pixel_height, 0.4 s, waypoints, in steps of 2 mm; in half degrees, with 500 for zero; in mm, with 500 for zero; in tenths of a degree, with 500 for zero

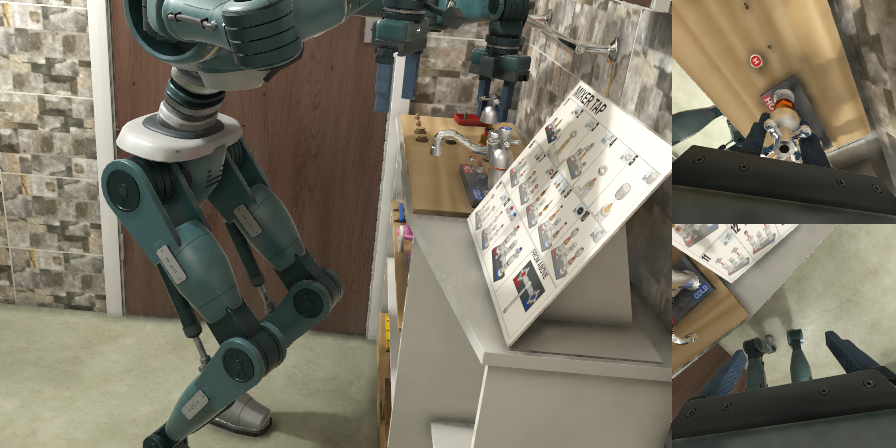R 111 235 1096, 0 100 0, -42 0 -91, 110. L 337 315 1387, 0 100 -1, 68 0 -73, 40. Base. Camera 1204, 3 38 92, 100 -7 0

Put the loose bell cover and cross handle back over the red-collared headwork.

R395097484 L490116440501501499489 B500500500
